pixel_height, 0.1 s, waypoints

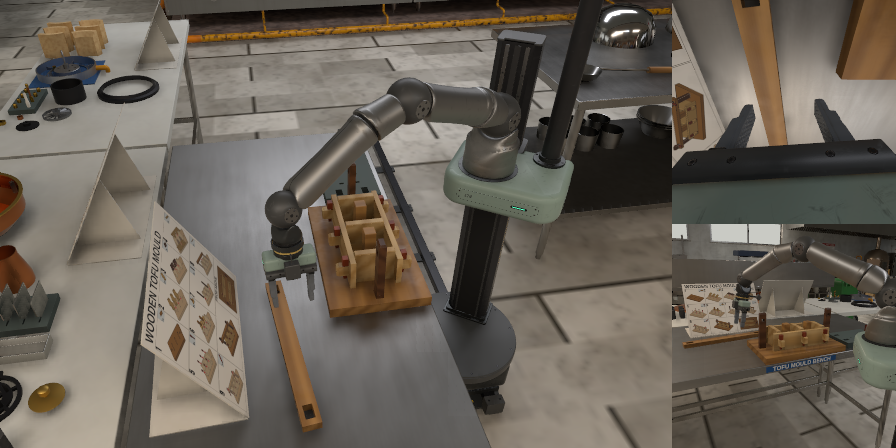R -101 875 872, 4 99 -15, 97 0 26, 70. Base. Camera 969, 0 61 79, 100 1 0

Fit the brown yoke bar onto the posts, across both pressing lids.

R289308080500500501500 B500500500
